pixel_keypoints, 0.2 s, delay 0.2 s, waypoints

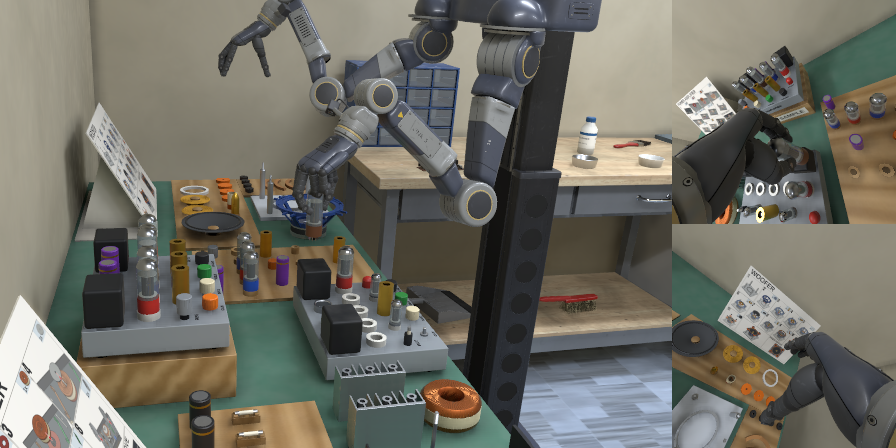R -244 -410 1823, -6 94 33, -97 3 -25, 96, tips 15 -12 123, 21 106 124, 4 106 125, -13 107 122, -28 104 102. L -40 -36 1292, -6 94 33, 83 -14 55, 22, tips 15 -28 124, 24 -64 125, 5 -65 125, -10 -42 56, -22 -42 51. Base. Camera 595, 6 -94 -33

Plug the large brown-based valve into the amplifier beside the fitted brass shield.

R410204500430274500388272500t500500500 L512390440514485439502489444t504469488i497518494m501515493r500500501l500500500 B500500500
